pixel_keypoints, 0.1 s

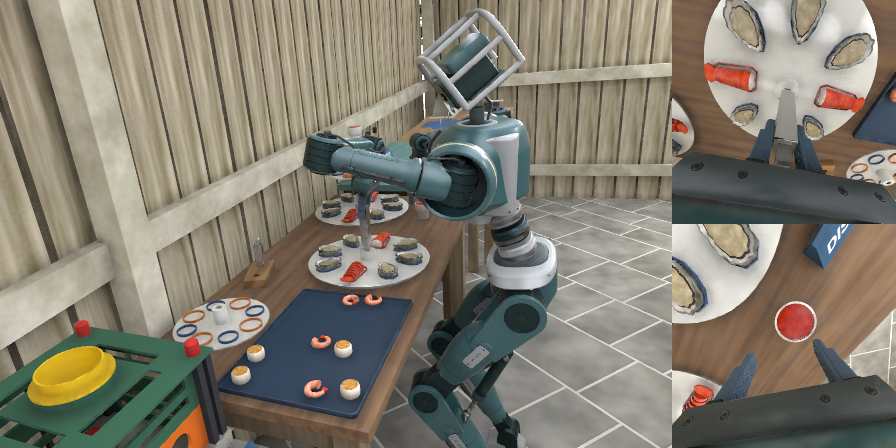R 315 -93 1822, 9 94 34, 92 -21 34, 78. L 83 -34 1511, -9 90 43, -41 36 -84, 26. Base. Camera 1446, -10 -93 -35

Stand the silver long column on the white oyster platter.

L531430501524486508527482494
